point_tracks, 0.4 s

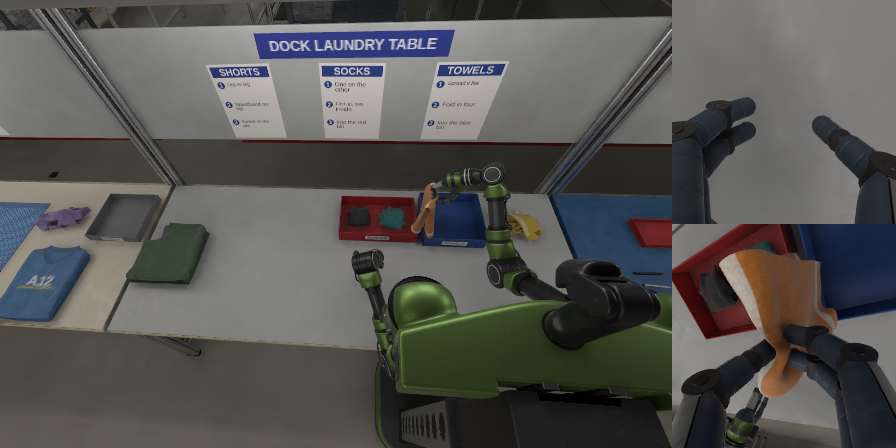R 408 -104 1206, -30 44 85, 90 42 10, 3, tips 0 -12 145, 12 8 146, -12 7 146. L 150 207 1247, 5 55 83, 55 -71 44, 47, tips 0 33 146, 12 -32 147, -12 -31 147. Base. Camera 1248, -5 -55 -83
0: (455.5, 180.4, 1.105)
1: (433.9, 195.8, 1.205)
2: (438.9, 198.3, 1.208)
3: (0.000, -0.012, 0.145)
4: (0.012, 0.008, 0.146)
5: (-0.012, 0.007, 0.146)
10: (372.6, 259.7, 1.147)
11: (375.0, 266.6, 1.262)
12: (366.9, 279.2, 1.232)
13: (0.000, 0.033, 0.146)
14: (0.012, -0.032, 0.147)
15: (-0.012, -0.031, 0.147)
base: (0.000, 0.000, 0.000)

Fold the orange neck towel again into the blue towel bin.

0: (436.6, 172.4, 1.140)
1: (415.7, 189.7, 1.232)
2: (419.9, 191.2, 1.237)
3: (0.000, 0.011, 0.132)
4: (0.012, -0.010, 0.137)
5: (-0.012, -0.010, 0.137)
10: (372.5, 259.7, 1.148)
11: (375.0, 266.6, 1.262)
12: (366.8, 279.2, 1.232)
